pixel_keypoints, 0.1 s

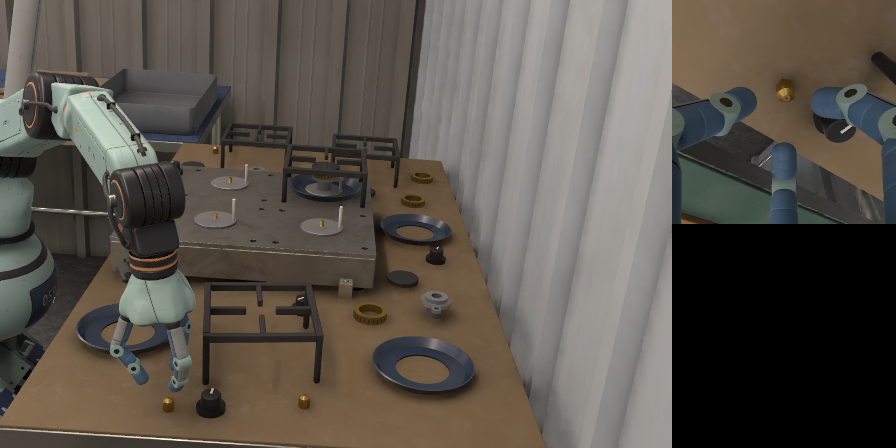R -229 197 1078, 0 93 37, 99 -6 15, 40, tips 0 -28 147, 24 14 147, -24 14 147. Base. Camera 659, 7 -93 -37

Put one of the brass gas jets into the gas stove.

R321601501304724500353718501t500500500i500500500m500500500
